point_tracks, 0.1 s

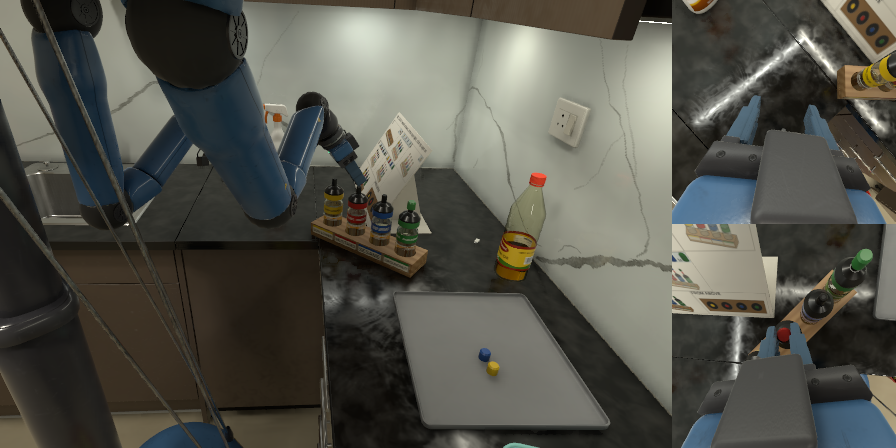R 58 -122 1082, 51 66 55, 29 47 -83, 20. L -250 -169 1181, 41 49 77, 70 37 -61, 64. Base. Camera 616, 5 -88 -48
0: (333.7, 141.5, 1.016)
1: (354.6, 173.8, 1.098)
2: (359.7, 179.5, 1.065)
10: (222.2, 136.8, 1.088)
11: (256.5, 168.5, 1.155)
12: (239.7, 160.1, 1.206)
base: (0.000, 0.000, 0.000)

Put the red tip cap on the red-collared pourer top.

0: (333.1, 146.0, 1.021)
1: (354.2, 178.2, 1.101)
2: (358.5, 183.1, 1.073)
